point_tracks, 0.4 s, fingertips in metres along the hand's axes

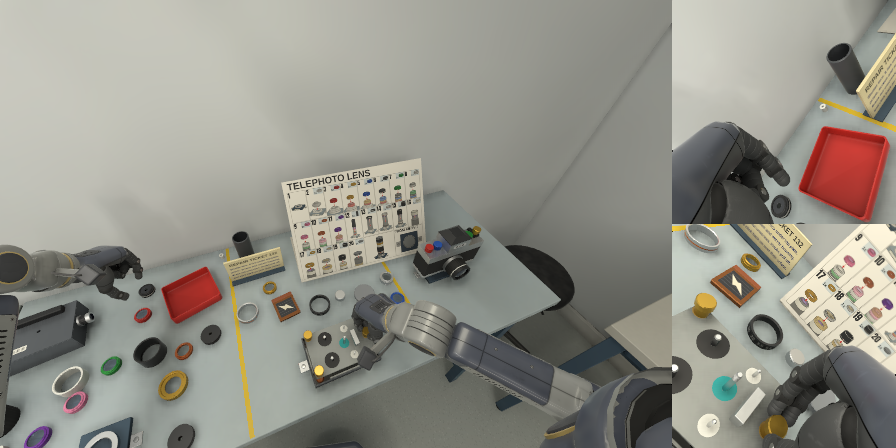R 72 249 636, 0 70 71, -56 -59 59, 12, tips 15 32 124, 23 60 125, 6 60 125, -10 41 57, -22 41 52. L -445 131 587, 0 71 71, -6 71 -70, 21, tips 15 -22 125, 15 -72 126, 6 -44 74, -10 -40 66, -21 -39 60. Base. Camera 701, 0 -71 -71
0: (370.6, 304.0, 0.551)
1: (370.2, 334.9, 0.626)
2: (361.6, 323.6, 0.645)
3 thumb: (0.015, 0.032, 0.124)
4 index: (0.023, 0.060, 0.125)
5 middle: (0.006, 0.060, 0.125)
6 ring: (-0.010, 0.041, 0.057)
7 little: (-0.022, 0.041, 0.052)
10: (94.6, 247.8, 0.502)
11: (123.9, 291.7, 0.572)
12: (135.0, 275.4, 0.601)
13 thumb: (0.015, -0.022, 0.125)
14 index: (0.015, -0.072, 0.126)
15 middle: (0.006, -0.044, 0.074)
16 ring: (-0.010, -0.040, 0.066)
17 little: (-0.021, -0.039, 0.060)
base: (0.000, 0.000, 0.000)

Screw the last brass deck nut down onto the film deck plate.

0: (370.5, 304.1, 0.551)
1: (368.1, 333.0, 0.630)
2: (363.5, 325.6, 0.642)
3 thumb: (0.017, 0.058, 0.114)
4 index: (0.022, 0.049, 0.121)
5 middle: (0.006, 0.046, 0.119)
6 ring: (-0.010, 0.043, 0.056)
7 little: (-0.022, 0.042, 0.051)
10: (94.5, 247.9, 0.502)
11: (123.8, 291.8, 0.572)
12: (135.0, 275.3, 0.601)
13 thumb: (0.015, -0.022, 0.124)
15 middle: (0.006, -0.043, 0.074)
